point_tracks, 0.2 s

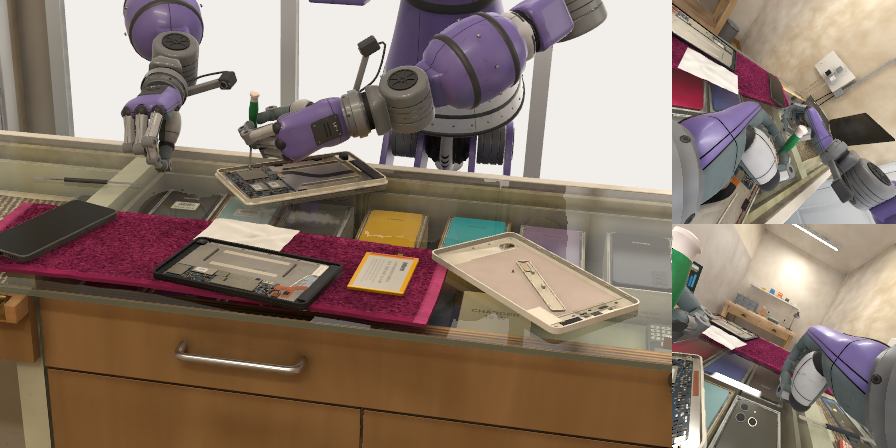R -236 -66 1436, 2 98 -20, -20 -19 -96, 0, tips 17 40 106, 19 53 108, 7 44 71, -10 41 63. L -121 -136 1493, -82 -5 57, 51 -52 68, 2, tips 18 -34 106, 19 -57 108, 6 -45 65, -10 -43 57. Camera 538, 2 -92 -39
0: (157.4, 86.5, 1.461)
1: (159.2, 174.8, 1.446)
2: (153.8, 171.2, 1.427)
3: (0.017, 0.040, 0.106)
4: (0.019, 0.053, 0.108)
5: (0.007, 0.044, 0.071)
6: (-0.010, 0.041, 0.063)
10: (317.8, 124.3, 1.424)
11: (251.5, 120.3, 1.500)
12: (242.5, 127.7, 1.485)
13: (0.018, -0.034, 0.106)
14: (0.019, -0.057, 0.108)
15: (0.006, -0.045, 0.065)
16: (-0.010, -0.043, 0.057)

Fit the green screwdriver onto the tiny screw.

3: (0.017, 0.042, 0.106)
4: (0.019, 0.051, 0.107)
10: (317.8, 124.2, 1.424)
11: (251.1, 120.6, 1.499)
12: (242.8, 127.3, 1.486)
13: (0.018, -0.036, 0.105)
14: (0.019, -0.053, 0.106)
